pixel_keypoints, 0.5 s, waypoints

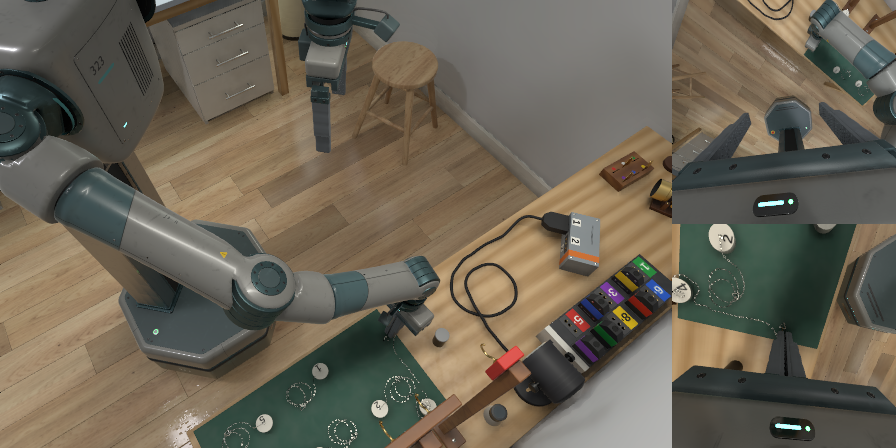R 136 259 1137, -10 59 80, -63 -66 40, 2. L -8 -190 816, 0 52 86, -19 84 -51, 128. Camera 1849, -1 -52 -86

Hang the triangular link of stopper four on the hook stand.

R565624502559663501551650503 L493253500486385500502293500
